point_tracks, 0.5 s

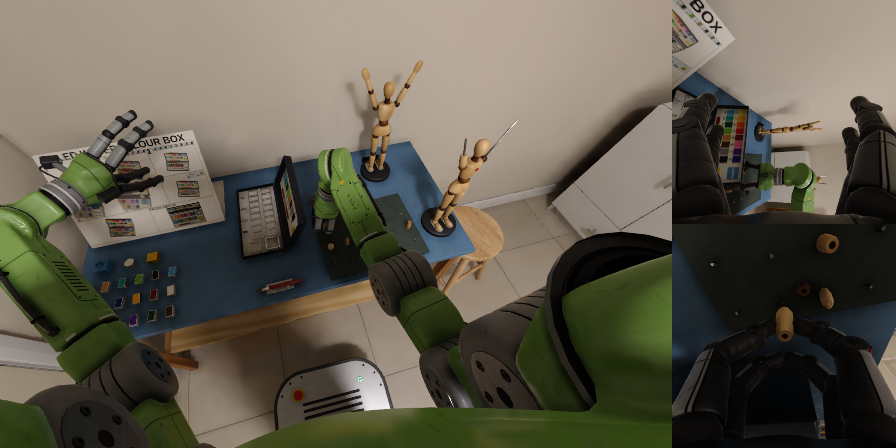R -48 2 843, -19 55 81, 12 84 -54, 12, tips 18 -13 147, 18 15 146, -18 6 144, -18 -6 144. L -400 -152 569, 38 -66 65, 35 -55 -76, 126, tips 19 74 147, 18 -74 146, -18 -74 147, -18 74 147. Base. Head -13 57. Camera 1526, 0 -54 -84
0: (325.8, 199.6, 0.745)
1: (319.0, 219.3, 0.851)
2: (319.9, 227.8, 0.834)
3: (0.018, -0.013, 0.147)
4: (0.018, 0.015, 0.146)
5: (-0.018, 0.006, 0.144)
6: (-0.018, -0.006, 0.144)
10: (88.2, 182.2, 0.491)
11: (137.0, 121.2, 0.513)
12: (150.0, 174.2, 0.624)
13: (0.019, 0.074, 0.147)
14: (0.018, -0.074, 0.146)
15: (-0.018, -0.074, 0.147)
16: (-0.018, 0.074, 0.147)
base: (0.000, 0.000, 0.000)
head: (-0.223, 0.998)

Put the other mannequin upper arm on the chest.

0: (325.1, 190.0, 0.711)
1: (318.3, 213.5, 0.814)
2: (318.9, 219.0, 0.804)
3: (0.018, 0.000, 0.142)
4: (0.018, -0.002, 0.139)
5: (-0.018, -0.001, 0.140)
6: (-0.018, 0.001, 0.140)
10: (88.2, 182.2, 0.491)
11: (137.0, 121.2, 0.514)
12: (149.9, 174.2, 0.624)
13: (0.019, 0.075, 0.147)
